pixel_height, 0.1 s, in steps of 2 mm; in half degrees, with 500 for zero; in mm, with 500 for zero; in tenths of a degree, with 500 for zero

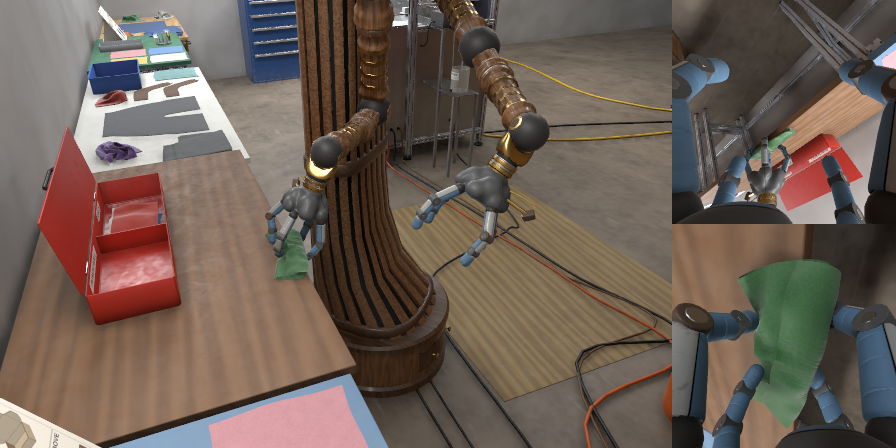R -153 738 1138, -40 90 -15, 84 30 -45, 81, tips 0 -50 179, 52 0 179, 0 50 179, -50 0 179. L 233 608 960, -57 81 -15, 29 2 -96, 160, tips 0 89 179, 90 0 179, 0 -90 179, -90 0 179. Base. Camera 1599, -2 51 86, 100 3 0

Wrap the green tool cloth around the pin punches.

R288245432496500510501t500500500i498500500m500500500r499500500 L446236495500500500499t500500500i501500499m500501500r500500499
